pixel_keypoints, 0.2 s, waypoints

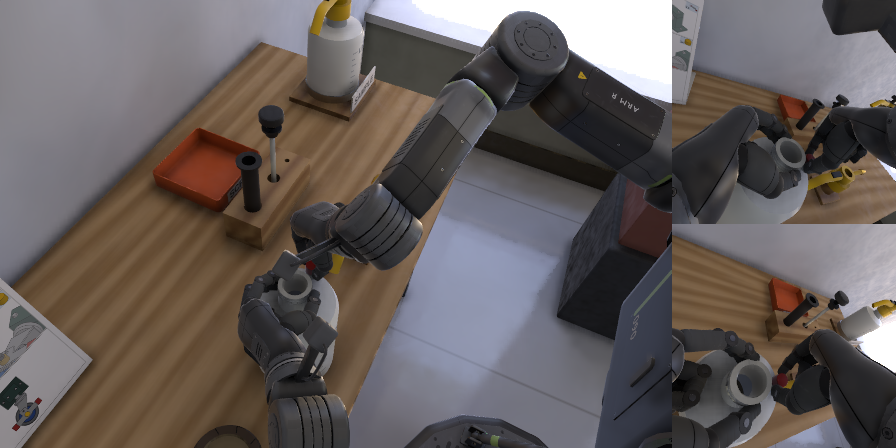R -35 59 761, -7 63 78, -52 -69 51, 5, tips 15 32 124, 16 61 125, 7 44 66, -9 40 59, -21 40 53. L -57 90 723, 33 -37 87, 92 34 -20, 37, tips 16 -21 124, 24 -72 125, 7 -74 126, -10 -43 56, -22 -42 51. Base. Camera 821, 6 -63 -78

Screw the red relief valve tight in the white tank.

R478481499477573497474547503t501499500i500502500m500500502r500500502l500501501 L417670500472605502444588498t503464488i498519495m499518494r500501500l501500501 B500500500
